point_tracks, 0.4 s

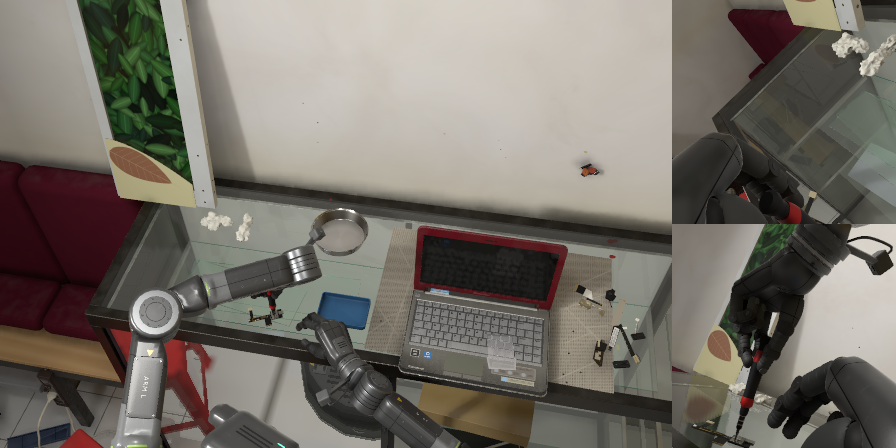R -71 251 1618, -60 0 80, -15 -98 -12, 20, tips 15 29 125, 24 64 126, 6 64 125, -10 40 66, -21 39 60. L -151 155 1630, 2 61 79, 89 35 -29, 8, tips 14 -35 124, 25 -59 127, 6 -56 125, -10 -43 56, -22 -42 51. Camera 1422, -5 -66 -75
0: (335.5, 340.8, 1.521)
1: (305.2, 342.1, 1.620)
2: (302.5, 325.2, 1.615)
3: (0.015, 0.029, 0.125)
4: (0.024, 0.064, 0.126)
5: (0.006, 0.064, 0.125)
6: (-0.010, 0.040, 0.066)
7: (-0.021, 0.039, 0.060)
10: (263.7, 261.0, 1.535)
11: (274.3, 293.1, 1.625)
12: (263.7, 288.5, 1.634)
13: (0.014, -0.035, 0.124)
14: (0.025, -0.059, 0.127)
15: (0.006, -0.056, 0.125)
16: (-0.010, -0.043, 0.056)
17: (-0.022, -0.042, 0.051)

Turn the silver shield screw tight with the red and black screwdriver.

0: (335.4, 340.8, 1.521)
1: (305.2, 342.1, 1.620)
2: (302.5, 325.3, 1.615)
5: (0.007, 0.064, 0.125)
6: (-0.010, 0.040, 0.067)
10: (264.3, 259.4, 1.532)
11: (273.3, 291.0, 1.624)
12: (265.7, 287.7, 1.630)
13: (0.019, -0.053, 0.118)
14: (0.021, -0.042, 0.119)
15: (0.006, -0.053, 0.124)
17: (-0.021, -0.042, 0.051)
